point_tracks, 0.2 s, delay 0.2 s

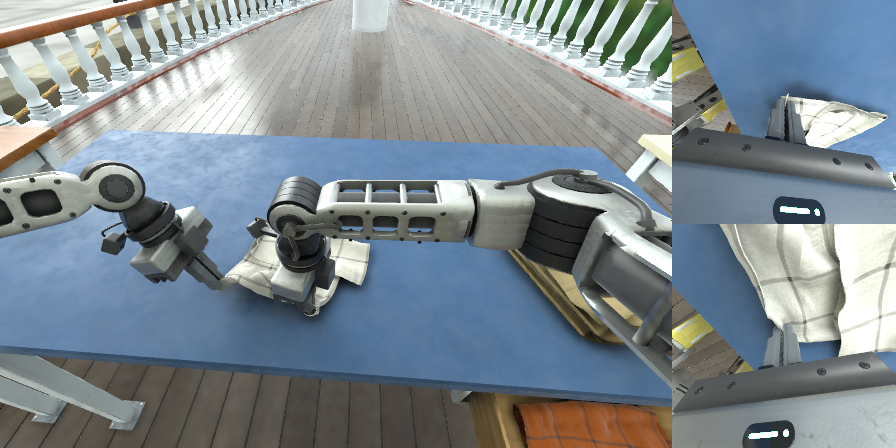R -49 134 491, -1 74 68, 33 -64 70, 2. L -207 97 493, 38 70 60, 18 -69 70, 3. Base. Head 2 45. Camera 1267, 0 -71 -71
0: (301.6, 255.2, 0.410)
1: (303.9, 306.9, 0.483)
2: (309.0, 296.3, 0.498)
10: (162.7, 231.6, 0.421)
11: (217.5, 274.2, 0.501)
12: (211.2, 285.2, 0.485)
base: (0.000, 0.000, 0.000)
head: (0.036, 0.787)

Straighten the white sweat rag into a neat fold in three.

0: (306.4, 236.9, 0.383)
1: (306.3, 290.4, 0.462)
2: (309.8, 280.1, 0.476)
10: (161.9, 219.8, 0.397)
11: (215.2, 263.4, 0.486)
12: (208.7, 276.1, 0.469)
